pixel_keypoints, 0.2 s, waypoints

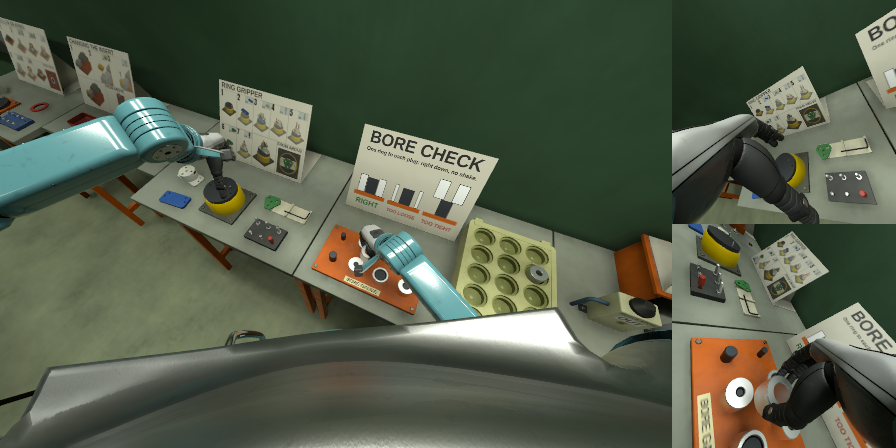R 94 79 705, 0 53 84, -21 -83 52, 41, tips 15 17 124, 22 73 125, 3 75 126. L -258 -117 565, 0 53 85, 11 84 -53, 96, tips 15 12 123, 21 -106 124, 4 -106 125. Base. Camera 1623, 0 -53 -85

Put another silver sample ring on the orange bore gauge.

R515505519516545523509525510t503539487i498474492m501483495 L367359500387453500394399500 B500500500
